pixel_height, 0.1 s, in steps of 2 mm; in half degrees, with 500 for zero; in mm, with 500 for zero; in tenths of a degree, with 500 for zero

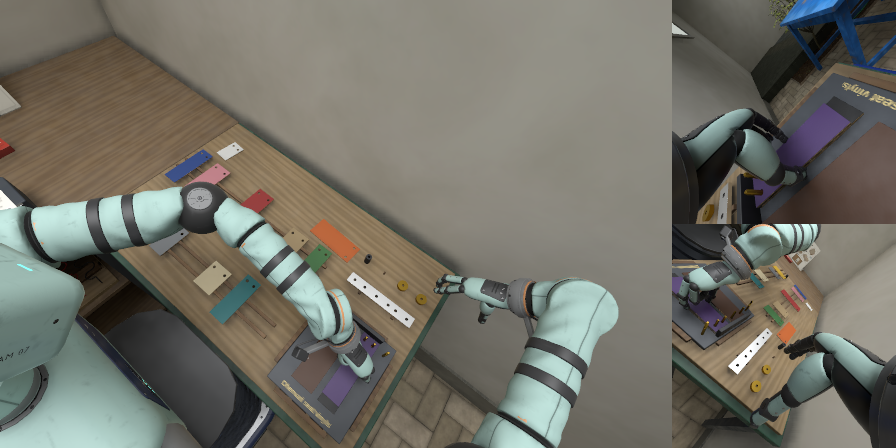R 317 574 177, 0 100 0, -79 0 61, 81, tips 13 -10 103, 18 89 104, 3 90 105. L 119 714 71, 1 100 0, -79 1 61, 27, tips 13 -11 104, 13 -63 105, 5 -38 52. Base. Camera 1599, 10 85 51, 99 -11 0

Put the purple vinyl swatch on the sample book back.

R459303513500500500500t500500500i500500500m500500500 L352367442500500500501t500500500i500499500m500500500 B500500500
